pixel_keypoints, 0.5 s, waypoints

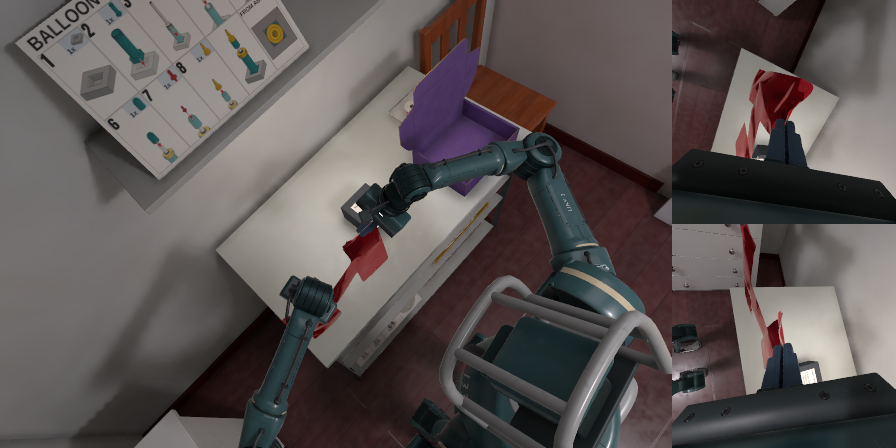R 65 14 993, -41 46 79, -72 -69 3, 2. L -71 177 951, -14 23 96, -83 -55 0, 2. Base. Camera 1247, -20 -42 -88

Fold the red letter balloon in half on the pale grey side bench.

R553470502529510502525503502 L467605509461605508465612508 B500500500
